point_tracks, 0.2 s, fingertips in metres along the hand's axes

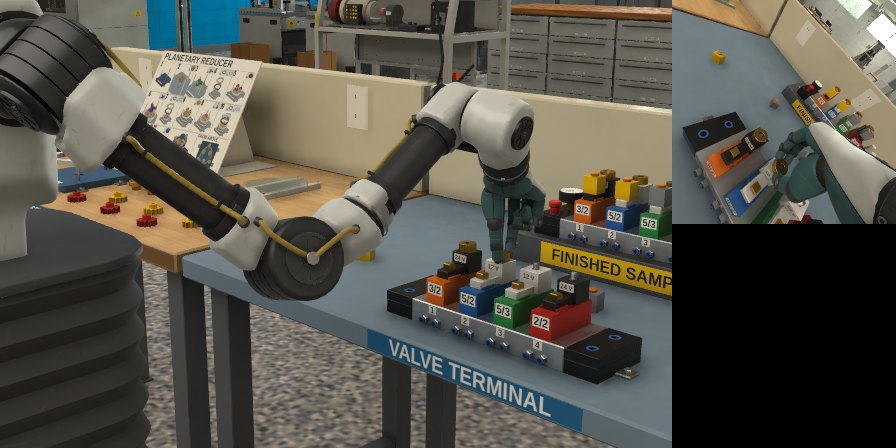R 229 36 1373, 1 96 26, 37 -25 90, 17, tips 15 32 124, 24 63 125, 6 64 125, -10 40 62, -21 39 56. Base. Camera 513, -1 -96 -26
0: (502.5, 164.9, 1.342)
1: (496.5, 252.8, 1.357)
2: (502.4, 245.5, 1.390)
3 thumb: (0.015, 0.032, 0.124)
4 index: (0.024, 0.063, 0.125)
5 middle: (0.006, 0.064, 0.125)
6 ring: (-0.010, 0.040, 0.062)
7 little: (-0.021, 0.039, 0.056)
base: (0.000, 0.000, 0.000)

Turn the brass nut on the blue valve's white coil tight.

0: (502.2, 164.1, 1.342)
1: (495.1, 250.2, 1.365)
2: (502.8, 246.5, 1.382)
3 thumb: (0.016, 0.043, 0.120)
4 index: (0.023, 0.057, 0.123)
5 middle: (0.006, 0.057, 0.122)
6 ring: (-0.010, 0.040, 0.059)
7 little: (-0.020, 0.039, 0.055)
